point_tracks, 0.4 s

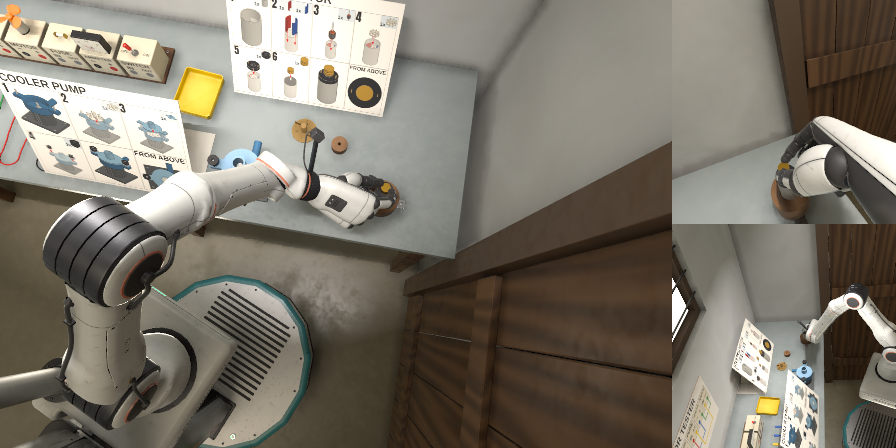R 102 -99 1036, 50 -33 80, 70 70 -15, 0, tips 20 68 175, 22 105 178, 9 64 89, -14 61 79, -32 59 72. Camera 1114, 1 -21 -98
0: (354.1, 195.6, 0.940)
1: (374.4, 178.9, 1.038)
2: (380.4, 184.6, 1.035)
3: (0.020, 0.068, 0.175)
4: (0.022, 0.105, 0.178)
5: (0.009, 0.064, 0.089)
6: (-0.014, 0.061, 0.079)
7: (-0.032, 0.059, 0.072)

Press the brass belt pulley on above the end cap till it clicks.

0: (353.9, 196.5, 0.946)
1: (374.1, 179.8, 1.044)
2: (380.0, 185.5, 1.041)
3: (0.023, 0.096, 0.162)
4: (0.026, 0.075, 0.170)
7: (-0.031, 0.059, 0.072)
